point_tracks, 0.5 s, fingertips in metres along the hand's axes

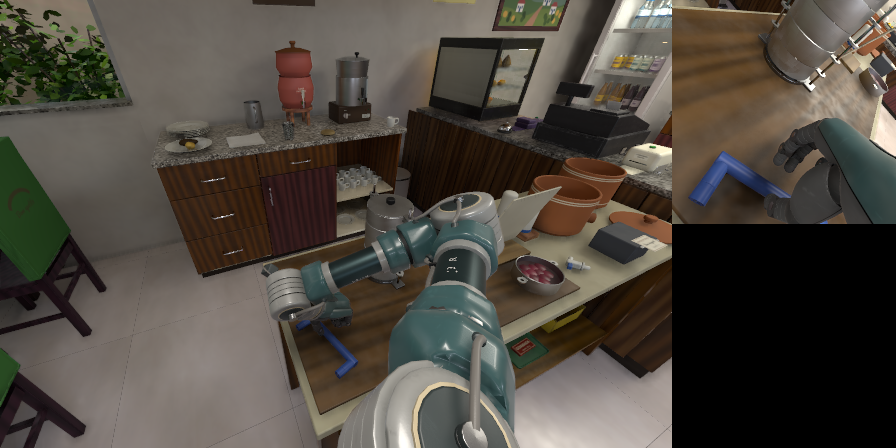R -17 240 660, 0 83 56, 75 -37 55, 31, tips 15 23 125, 24 69 125, 6 70 126, -10 41 66, -21 39 59. Base. Head -66 34. Camera 624, 0 -82 -57
0: (327.3, 288.7, 0.593)
1: (319.6, 329.8, 0.646)
2: (335.8, 317.7, 0.674)
3 thumb: (0.015, 0.023, 0.125)
4 index: (0.024, 0.069, 0.125)
5 middle: (0.006, 0.070, 0.126)
6 ring: (-0.010, 0.041, 0.066)
7 little: (-0.021, 0.039, 0.059)
base: (0.000, 0.000, 0.000)
head: (-1.149, 0.599)

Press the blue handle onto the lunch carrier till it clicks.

0: (329.4, 292.4, 0.596)
1: (321.5, 333.0, 0.650)
2: (337.7, 320.7, 0.678)
3 thumb: (0.014, 0.023, 0.125)
6 ring: (-0.010, 0.041, 0.065)
head: (-1.146, 0.600)
